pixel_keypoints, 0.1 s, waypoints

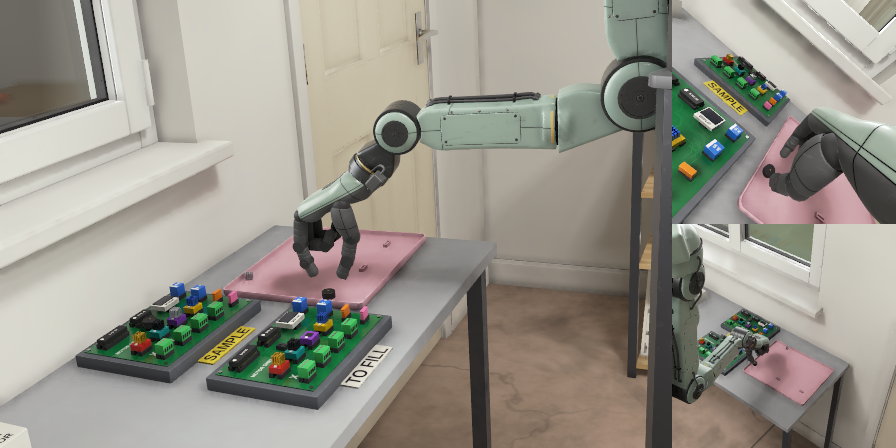R -14 70 1409, 5 94 32, -94 -6 32, 17, tips 20 31 149, 20 81 150, 8 52 89, -13 49 79. Camera 576, -9 -94 -32

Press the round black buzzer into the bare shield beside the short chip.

R486463504500568505482566504t500500500i500500500m500500501r500500500
